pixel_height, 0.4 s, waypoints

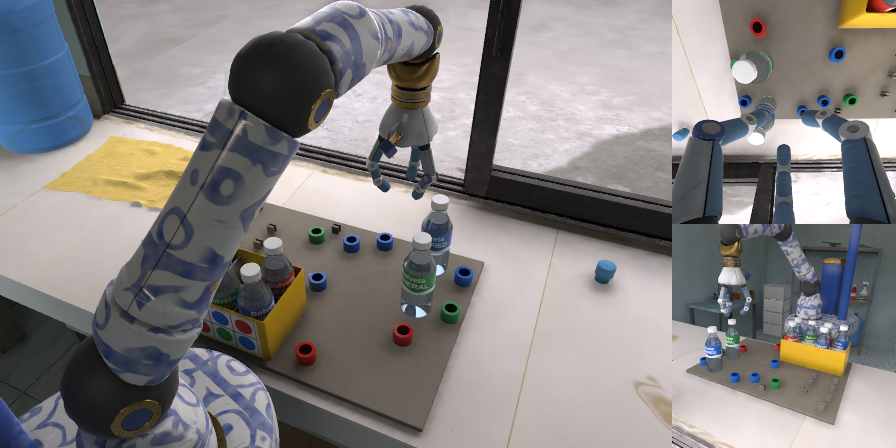R 100 510 735, -1 100 0, -56 0 83, 47, tips 0 -31 146, 27 16 147, -27 16 147. Base. Camera 748, -2 63 78, 100 3 0

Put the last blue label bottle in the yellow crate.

R439182216501500499499t500500500i500500500m500500500 B500500500
